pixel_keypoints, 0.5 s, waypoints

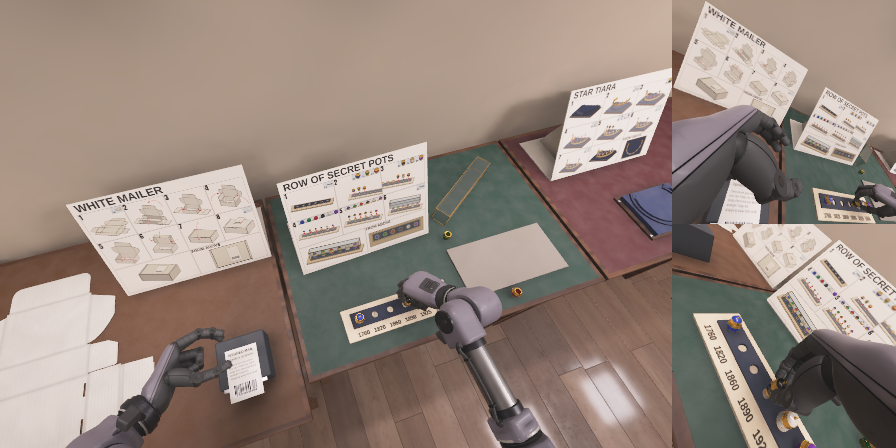R 197 206 824, -2 46 89, -74 -61 30, 12, tips 15 33 124, 22 61 125, 5 59 125, -12 44 55, -28 41 51. L -225 247 598, 84 -8 54, 46 63 -62, 48, tips 15 -15 124, 23 -79 125, 5 -78 126, -11 -41 66, -27 -38 59. Base. Head -17 60. Camera 877, 0 -50 -87

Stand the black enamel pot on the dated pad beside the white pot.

R582595518573617518568609513t501513496i500493498m500495498r500500500l500500500 L313718500389709503381666497t500500500i500500500m500500500r500500499l500500500 B500500500
